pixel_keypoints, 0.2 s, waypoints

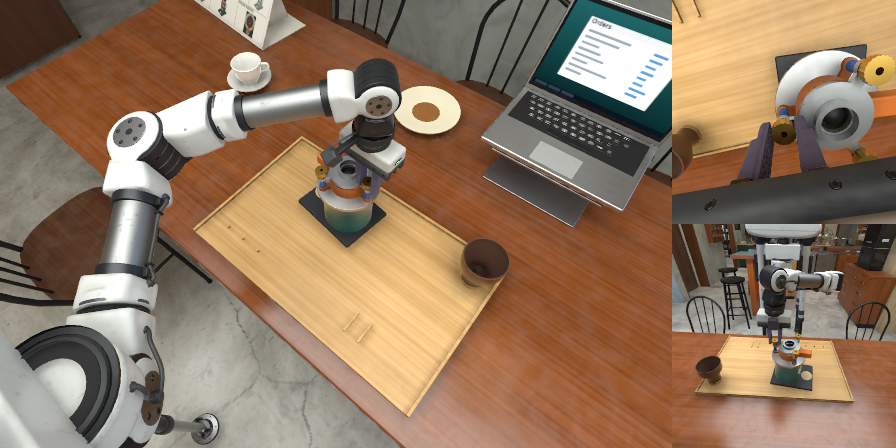R 63 -81 750, 2 51 86, -74 -57 35, 24. Base. Camera 1537, -2 -51 -86

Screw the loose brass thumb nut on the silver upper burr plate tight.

R535372499535452492527421506 B500500500
